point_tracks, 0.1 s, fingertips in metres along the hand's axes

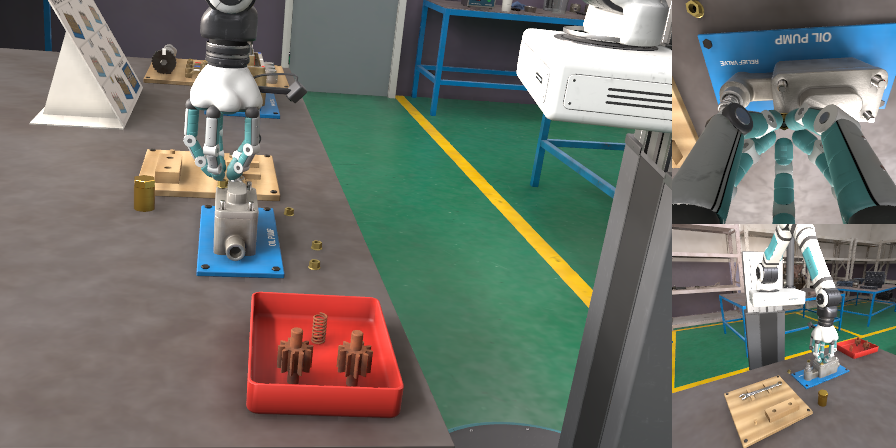R -163 -81 1143, -9 93 35, -76 17 -63, 16, tips 0 -16 147, 15 -5 146, 9 13 146, -9 13 147, -15 -5 147. Camera 441, 9 -93 -35
0: (225.7, 84.0, 1.101)
1: (232.8, 165.2, 1.155)
2: (211.7, 168.2, 1.132)
3 thumb: (0.000, -0.016, 0.147)
4 index: (0.015, -0.005, 0.146)
5 middle: (0.009, 0.013, 0.146)
6 ring: (-0.009, 0.013, 0.147)
7 little: (-0.015, -0.005, 0.147)

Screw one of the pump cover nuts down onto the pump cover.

0: (226.1, 84.1, 1.102)
1: (229.0, 164.0, 1.159)
2: (215.9, 169.7, 1.127)
3 thumb: (0.000, -0.017, 0.147)
4 index: (0.016, -0.005, 0.147)
6 ring: (-0.010, 0.013, 0.147)
7 little: (-0.016, -0.005, 0.147)
